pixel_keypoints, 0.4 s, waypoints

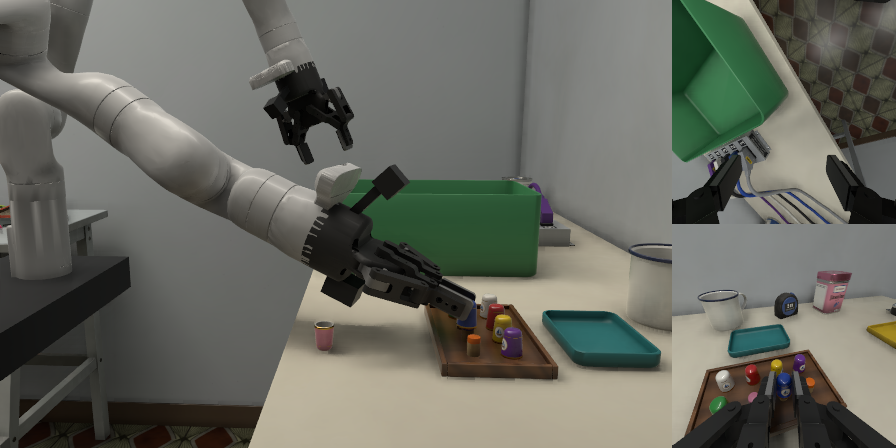R 111 72 591, 87 43 -23, -33 17 -93, 17. L -17 -129 1040, 38 91 16, -75 20 63, 85. Camera 232, 0 -98 -19

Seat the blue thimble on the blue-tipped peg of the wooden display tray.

R505542503612614499607629507 L463292500
